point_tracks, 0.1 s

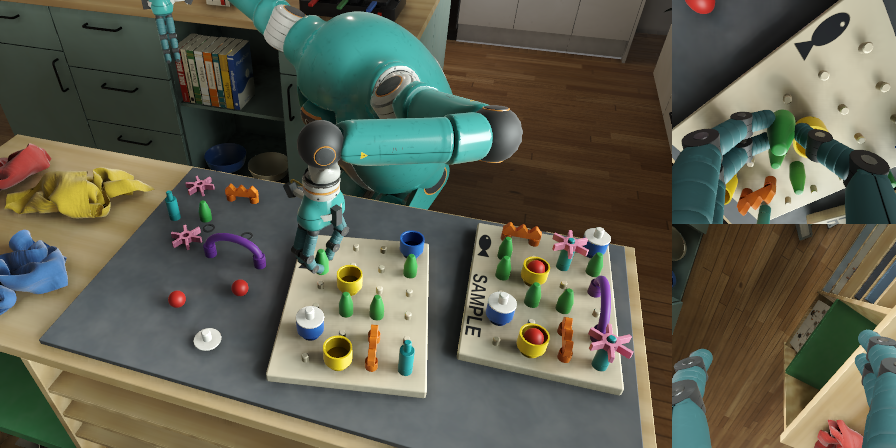R -438 -472 1492, 2 76 64, 28 62 -74, 126, tips 0 -75 146, 12 74 147, -12 74 147. L -25 61 1000, -1 77 64, 71 -44 55, 15, tips 0 16 144, 12 -16 146, -12 -17 146. Base. Camera 1661, -2 -76 -65
0: (159.5, -1.8, 1.414)
1: (167.8, 34.4, 1.546)
2: (171.3, 55.5, 1.438)
3: (0.000, -0.075, 0.146)
4: (0.012, 0.074, 0.147)
5: (-0.012, 0.074, 0.147)
10: (320.5, 203.5, 0.924)
11: (328.3, 252.6, 1.010)
12: (313.9, 262.1, 0.991)
13: (0.000, 0.016, 0.144)
14: (0.012, -0.016, 0.146)
15: (-0.012, -0.017, 0.146)
base: (0.000, 0.000, 0.000)

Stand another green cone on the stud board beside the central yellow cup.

0: (159.7, -1.8, 1.414)
1: (167.9, 34.3, 1.546)
2: (171.4, 55.4, 1.438)
10: (315.6, 212.8, 0.947)
11: (320.7, 262.0, 1.029)
12: (312.8, 267.6, 1.017)
13: (0.000, -0.008, 0.131)
14: (0.012, 0.005, 0.137)
15: (-0.012, 0.004, 0.137)
